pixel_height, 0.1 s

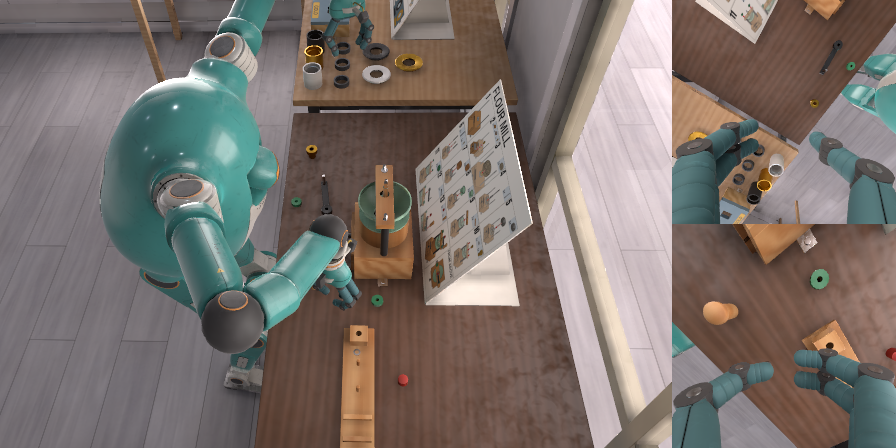R -46 1118 673, 0 100 0, 83 0 -56, 19, tips 0 -19 130, 12 18 131, -12 17 130. L 0 876 1253, 1 100 -1, -88 0 -48, 55, tips 0 37 145, 12 -36 147, -12 -36 146. Base. Camera 1221, -3 79 62, 100 3 0

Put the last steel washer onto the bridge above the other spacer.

R340318078500472499499t500501500i500500500m500500500 L347045345500500500501t500500500i500500500m500500500 B500500500
